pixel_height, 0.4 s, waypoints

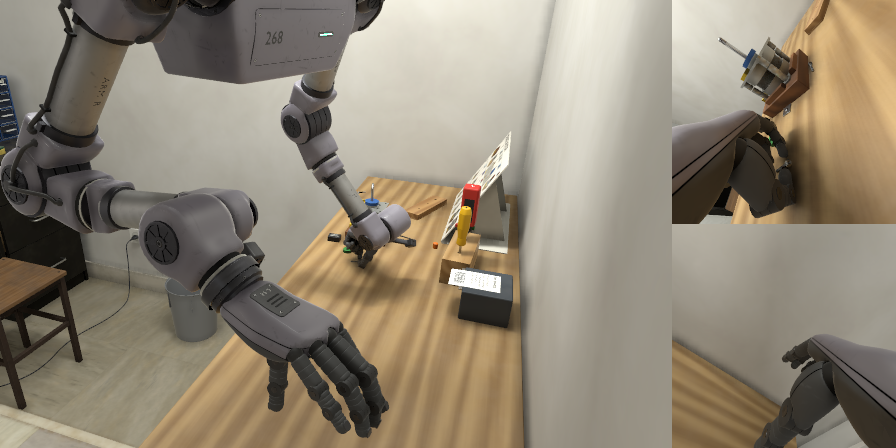R -3 371 381, 25 93 -25, 85 -34 -40, 96, tips 15 -12 123, 26 105 124, 5 106 125, -16 106 122, -40 102 103. L 79 657 1205, -34 94 7, 17 13 -98, 6, tips 15 -31 108, 22 -61 110, 5 -44 74, -11 -40 66, -27 -38 60. Base. Camera 658, 1 41 91, 100 -3 0

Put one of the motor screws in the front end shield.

R321403287 L356261000500500500494t500494500i499505500m500500500r500500500l500500500 B500500500
